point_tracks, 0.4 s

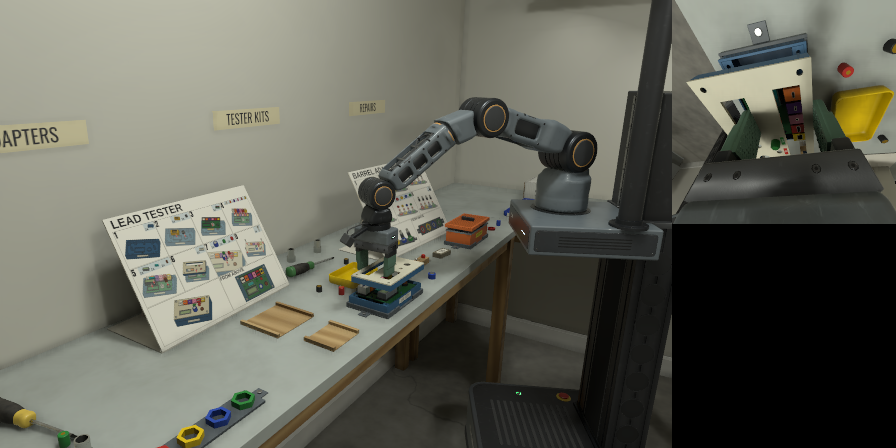R 99 107 1238, 1 96 28, -81 -16 56, 65. Base. Camera 540, -1 -96 -28
0: (375.3, 219.7, 1.204)
1: (389.6, 269.5, 1.214)
2: (360.4, 262.5, 1.262)
base: (0.000, 0.000, 0.000)

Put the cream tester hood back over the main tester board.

0: (373.0, 219.7, 1.206)
1: (385.4, 269.2, 1.218)
2: (359.7, 263.0, 1.260)
